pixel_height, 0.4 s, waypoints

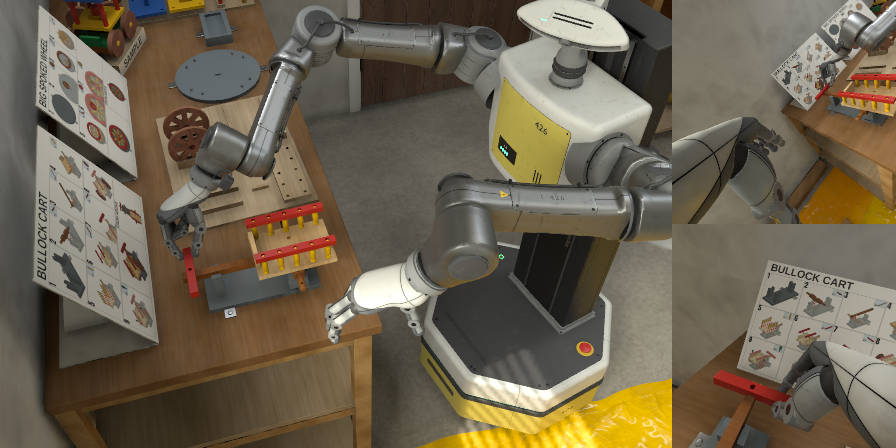R -338 1074 901, 6 93 -37, -98 -2 -22, 3, tips 16 37 134, 18 63 135, 7 49 67, -11 47 60. L 33 881 591, 0 100 0, 100 0 -5, 104, tips 9 10 133, 25 -112 135, 7 -113 135, -11 -113 131. Base. Camera 1174, -3 74 67, 100 3 0

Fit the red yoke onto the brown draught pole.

R186252097500500500497t502518494i502482493m500500500r500500499 L377322293 B500500500
